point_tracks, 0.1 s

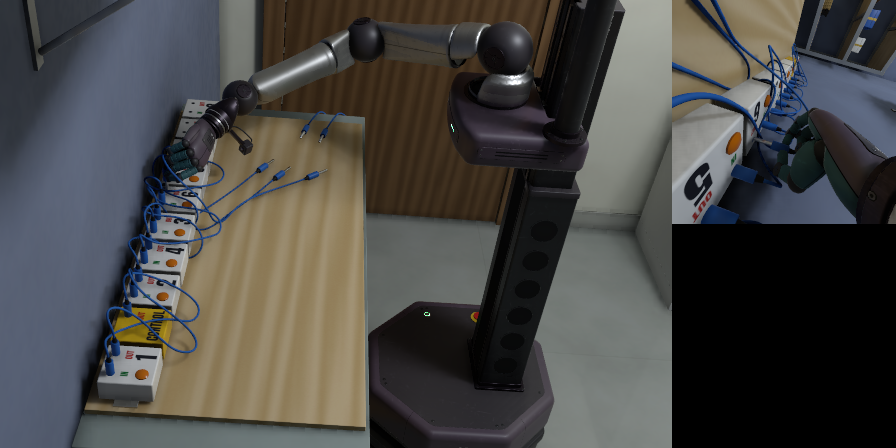R -361 -105 1728, -90 43 5, 23 58 -78, 2, tips 18 34 106, 18 57 108, 7 45 63, -10 43 55, -22 42 51. Base. Camera 1111, 7 -79 -61
0: (212.5, 147.0, 1.722)
1: (160.1, 169.2, 1.736)
2: (160.8, 174.9, 1.719)
3: (0.018, 0.034, 0.106)
4: (0.018, 0.057, 0.108)
5: (0.007, 0.045, 0.063)
6: (-0.010, 0.043, 0.055)
7: (-0.022, 0.042, 0.051)
base: (0.000, 0.000, 0.000)

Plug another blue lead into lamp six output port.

0: (210.7, 152.3, 1.706)
1: (157.9, 174.9, 1.719)
2: (158.5, 180.2, 1.704)
3: (0.018, 0.039, 0.104)
4: (0.020, 0.051, 0.105)
7: (-0.021, 0.041, 0.051)
